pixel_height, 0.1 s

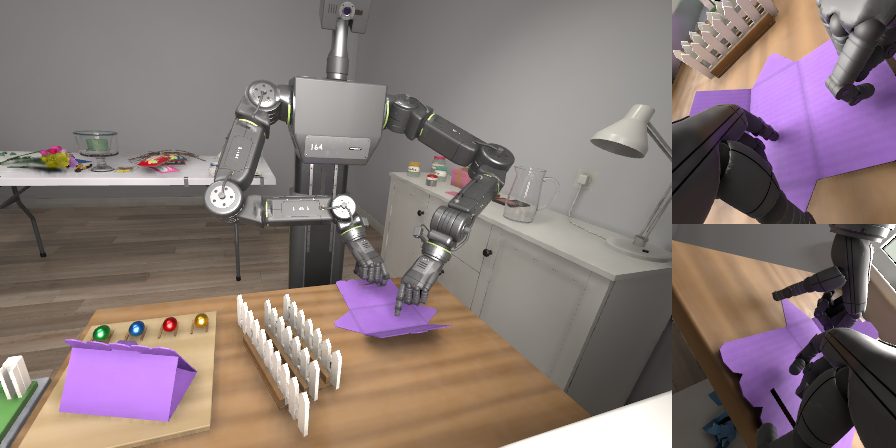R 118 416 701, 6 100 -6, 66 -9 -75, 33, tips 15 7 92, 13 69 92, 5 37 62, -8 34 55, -18 33 50. L 204 410 616, 8 99 6, 76 -10 64, 62, tips 13 11 103, 12 -90 103, 5 -37 62, -9 -33 56, -18 -33 50. Base. Camera 424, 2 35 94, 100 -7 0

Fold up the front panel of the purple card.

R371277028500500500496t496504498i500499500m500500500r500499500l500500500 L410303010502500499497t500500500i504506502m500501501r500500500l501500500 B500500500
